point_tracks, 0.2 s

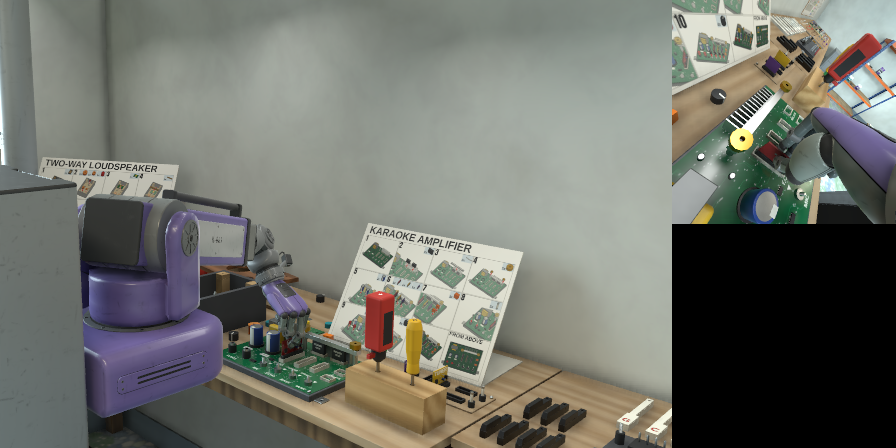R -95 255 1637, -6 97 24, 75 20 -63, 0, tips 15 42 122, 23 53 121, 5 53 122, -8 29 64, -17 31 57. Base. Camera 646, 3 -98 -21
0: (294.1, 287.8, 1.609)
1: (288.4, 338.6, 1.644)
2: (294.9, 341.3, 1.631)
3: (0.015, 0.042, 0.122)
4: (0.023, 0.053, 0.121)
5: (0.005, 0.053, 0.122)
6: (-0.008, 0.029, 0.064)
7: (-0.017, 0.031, 0.057)
base: (0.000, 0.000, 0.000)

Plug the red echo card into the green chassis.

0: (294.2, 291.4, 1.611)
1: (288.4, 342.1, 1.646)
2: (294.9, 344.8, 1.633)
3: (0.018, 0.062, 0.112)
4: (0.022, 0.046, 0.118)
5: (0.005, 0.042, 0.117)
6: (-0.008, 0.029, 0.063)
7: (-0.016, 0.031, 0.058)
